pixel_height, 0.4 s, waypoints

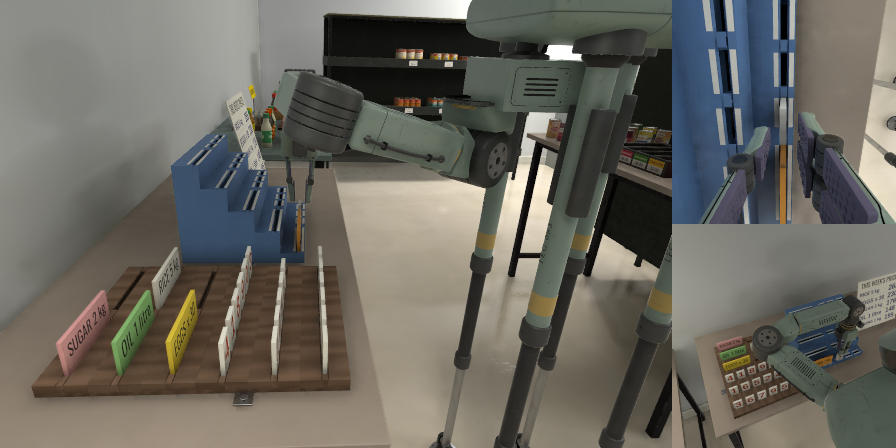R -76 323 963, 0 100 0, 100 0 6, 24. Base. Camera 400, 1 38 92, 100 -3 0

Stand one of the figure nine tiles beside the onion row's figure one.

R303189114500500500499 B500500500
